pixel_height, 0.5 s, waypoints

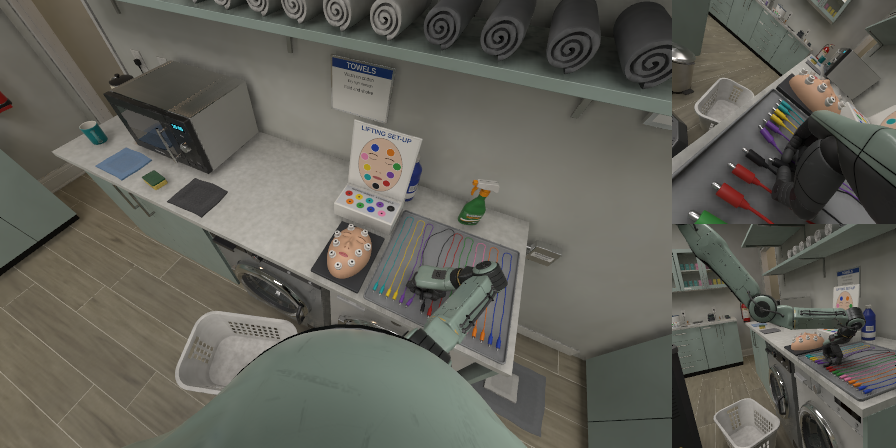R 293 906 387, -2 100 5, -89 -4 45, 0, tips 22 41 128, 25 66 130, 8 52 85, -13 48 75. Base. Camera 909, 0 80 61, 100 0 0

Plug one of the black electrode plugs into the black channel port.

R421290023500500500501t500504499i501496498m500500493r500501495 B500500500
